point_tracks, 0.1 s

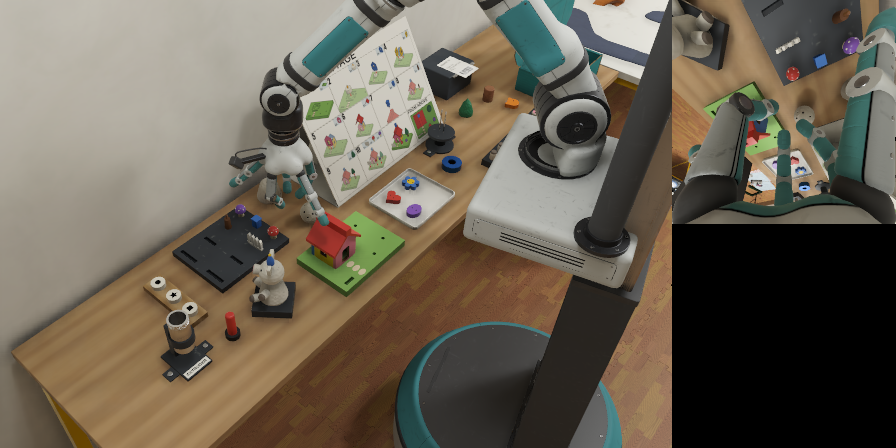R -100 -59 1412, 0 71 70, 52 -60 61, 32, tips 0 -24 147, 110 -35 132, 14 20 147, -14 20 147, -112 -36 130. Base. Camera 1083, 0 -72 -70
0: (283.7, 148.4, 1.328)
1: (279.4, 201.9, 1.396)
2: (293.6, 187.4, 1.428)
3: (0.000, -0.024, 0.147)
4: (0.110, -0.035, 0.132)
5: (0.014, 0.020, 0.147)
6: (-0.014, 0.020, 0.147)
7: (-0.112, -0.036, 0.130)
base: (0.000, 0.000, 0.000)

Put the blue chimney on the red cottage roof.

0: (268.9, 154.9, 1.360)
1: (262.7, 205.3, 1.431)
2: (281.8, 193.9, 1.457)
3: (0.000, -0.024, 0.146)
4: (0.114, -0.037, 0.128)
5: (0.015, 0.020, 0.147)
6: (-0.014, 0.020, 0.146)
7: (-0.113, -0.037, 0.129)
